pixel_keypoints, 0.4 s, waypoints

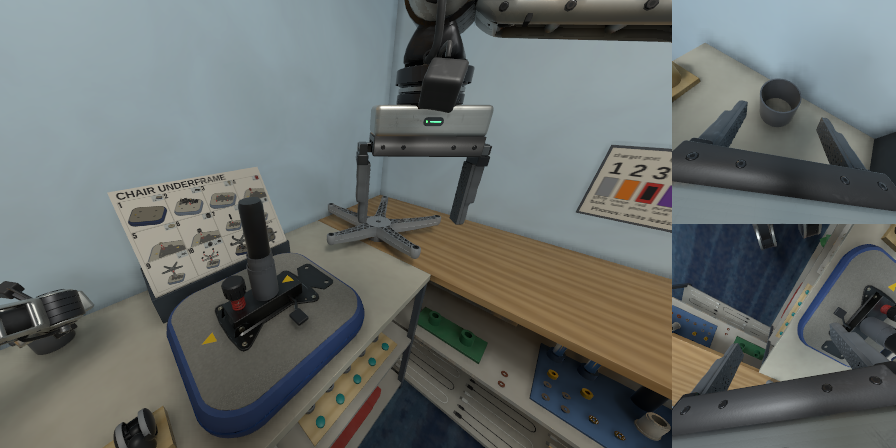R 95 -15 286, 0 89 46, -100 -1 3, 110. L -676 232 528, -76 35 54, 39 -41 82, 89. Base. Head 2 27. Camera 548, 0 -89 -46

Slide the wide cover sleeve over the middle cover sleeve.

R590322498 L216645587240630569178682580 B500500500
